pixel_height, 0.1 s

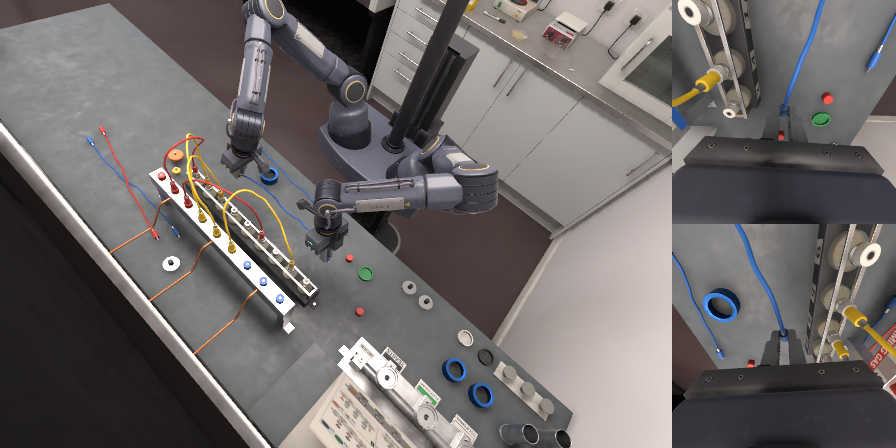R -144 845 682, -17 98 11, -64 -2 -77, 11. L 130 844 425, 13 98 -15, 73 1 68, 11. Base. Camera 956, 16 84 53, 98 -18 0

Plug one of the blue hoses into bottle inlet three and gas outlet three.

R242171128485513492489 L325251131511495513489 B500500500
